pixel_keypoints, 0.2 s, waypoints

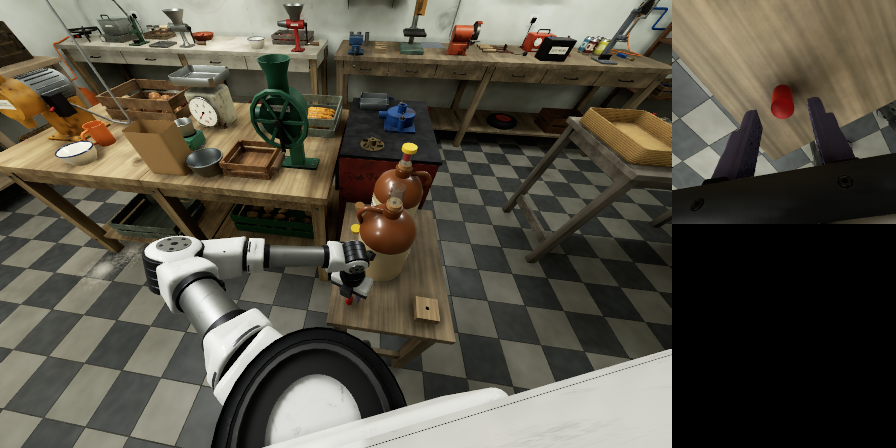R 46 226 713, 1 65 76, 88 35 -31, 42. Base. Camera 748, 0 -65 -76

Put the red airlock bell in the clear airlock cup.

R514580509505600508522612508 B500500500
